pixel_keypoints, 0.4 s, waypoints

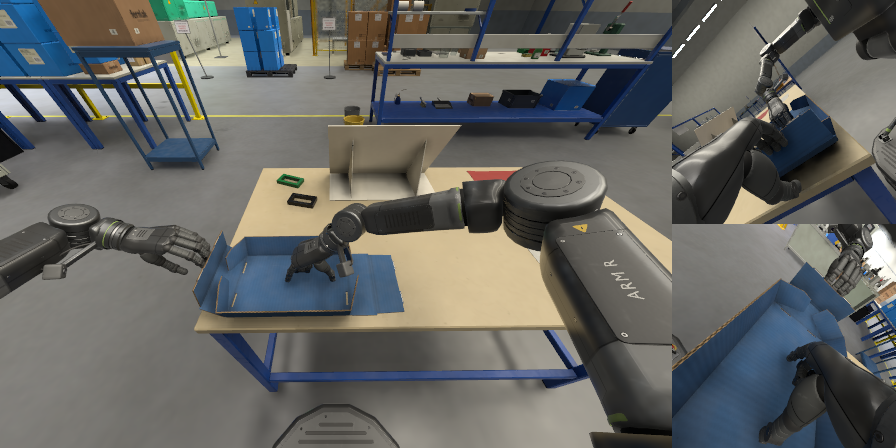R -71 145 597, -1 71 70, -100 0 -2, 73, tips 15 -14 121, 15 105 124, 6 44 74, -10 40 66, -21 39 59. L -343 101 534, 47 63 62, -88 35 32, 54, tips 15 -12 124, 21 -81 126, 4 -81 125, -12 -82 122, -28 -84 109. Base. Head 0 39. Camera 532, 0 -72 -70

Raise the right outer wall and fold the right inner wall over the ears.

R471544519489586515460585515t500506502i501486504m500500500r500500499l500499500 L335515493372566493392553499t500500500i500500500m500500500r500500500l500500500 B500500500
